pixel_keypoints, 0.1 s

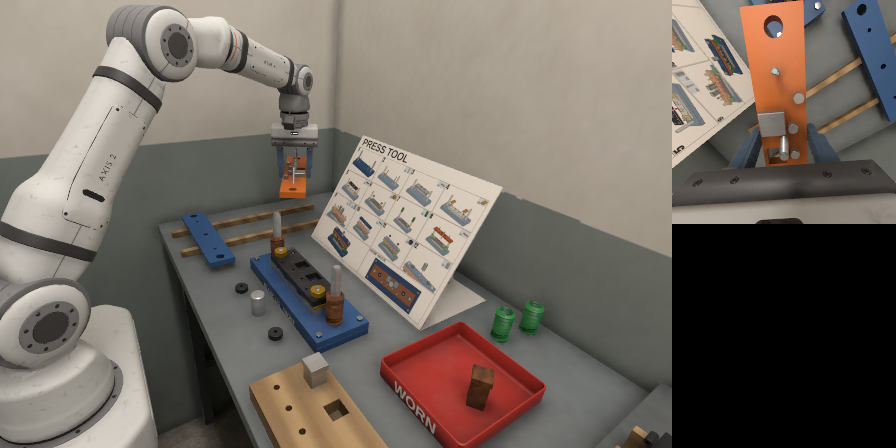R -105 -132 976, -4 90 44, -100 -1 -7, 58. Base. Camera 490, 4 -90 -44

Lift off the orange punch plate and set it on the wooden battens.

R444358521458427518432426522 B500500500
